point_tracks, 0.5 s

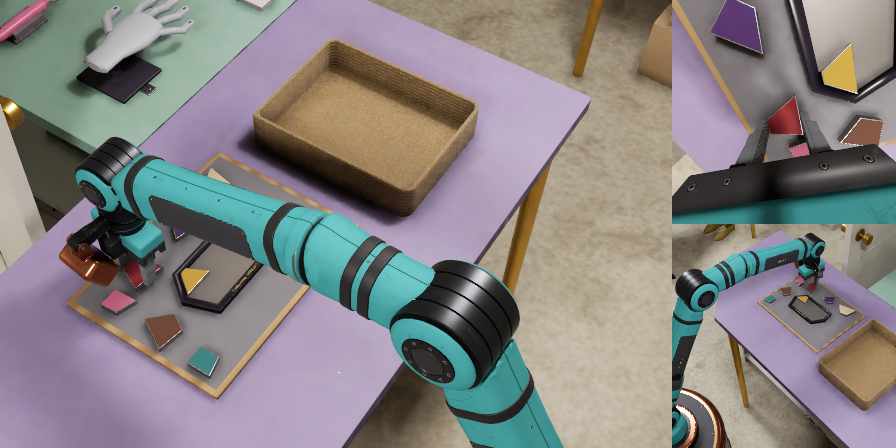R -314 69 1560, -1 62 79, 76 52 -40, 44. Camera 1301, 1 -62 -79
0: (124.5, 219.3, 1.465)
1: (122.6, 255.7, 1.572)
2: (150.1, 277.5, 1.547)

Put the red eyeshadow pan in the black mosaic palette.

0: (158.1, 206.6, 1.446)
1: (154.3, 245.6, 1.551)
2: (182.1, 265.0, 1.529)
